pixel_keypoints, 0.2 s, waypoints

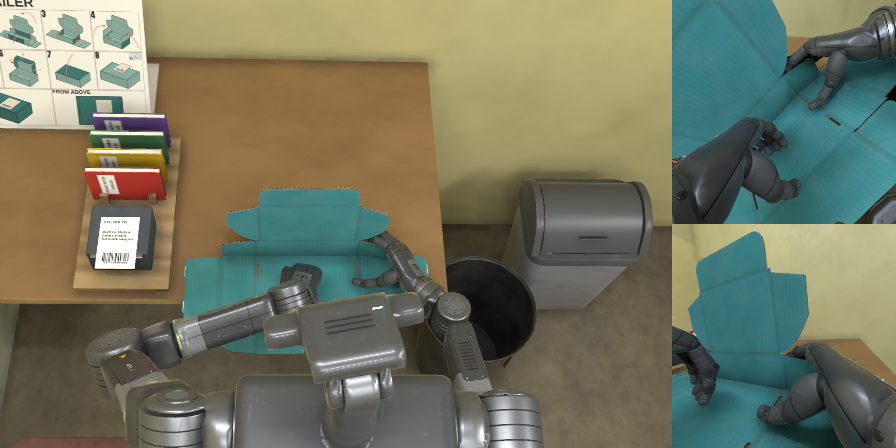R 51 76 1788, -84 0 54, -2 -100 -2, 72, tips 27 6 125, 21 92 126, 4 92 125, -12 93 122, -28 94 108. L -56 155 1732, -6 52 85, -19 83 -52, 52, tips 15 -14 124, 21 -80 125, 4 -81 125, -12 -81 122, -27 -83 109. Base. Camera 2420, 5 -49 -87

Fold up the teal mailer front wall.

R573561504523597506522520505t471482494i500497501m500500500r500500500l500501500 L473618475472662489481615478t500501500i500502500m499500500r500502500l500503500 B500500500
